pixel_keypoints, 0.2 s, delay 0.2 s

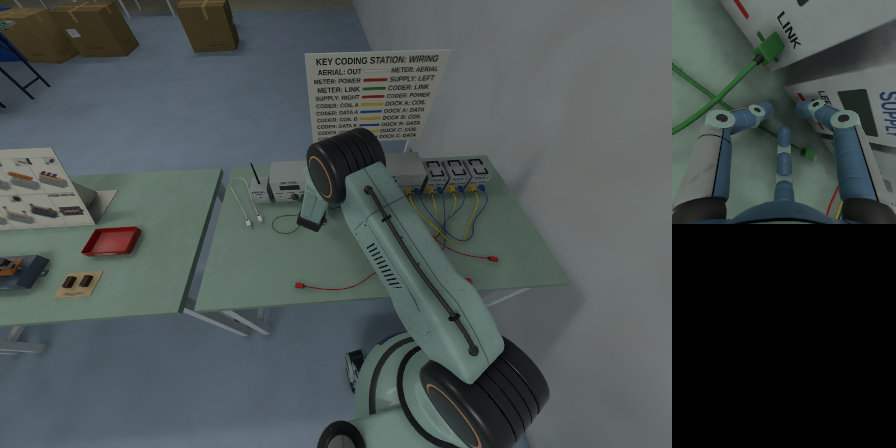R -72 -82 937, 2 -25 97, 88 -46 -13, 30, tips 0 -23 147, 20 12 147, -20 12 147. Base. Head -11 56. Camera 767, 0 -55 -83

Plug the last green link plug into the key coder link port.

R480486501477481501487473501t500499500i500500500m500500500 B500500500
